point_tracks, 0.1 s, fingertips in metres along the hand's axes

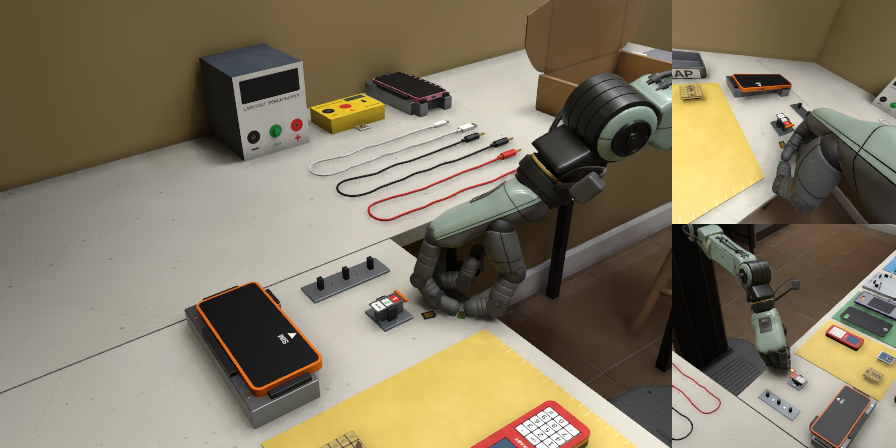R 141 103 704, -5 97 25, -93 -14 35, 0, tips 22 44 129, 25 66 131, 8 52 84, -14 49 73. Camera 461, -6 -85 -52
0: (470.0, 211.4, 0.674)
1: (468.1, 316.0, 0.701)
2: (450.5, 312.7, 0.707)
3 thumb: (0.022, 0.044, 0.129)
4 index: (0.025, 0.066, 0.131)
5 middle: (0.008, 0.052, 0.084)
6 ring: (-0.014, 0.049, 0.073)

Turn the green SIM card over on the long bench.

0: (471.0, 207.2, 0.671)
1: (469.3, 312.4, 0.697)
2: (451.6, 309.2, 0.704)
3 thumb: (0.023, 0.045, 0.128)
4 index: (0.025, 0.064, 0.130)
5 middle: (0.008, 0.052, 0.083)
6 ring: (-0.014, 0.049, 0.074)
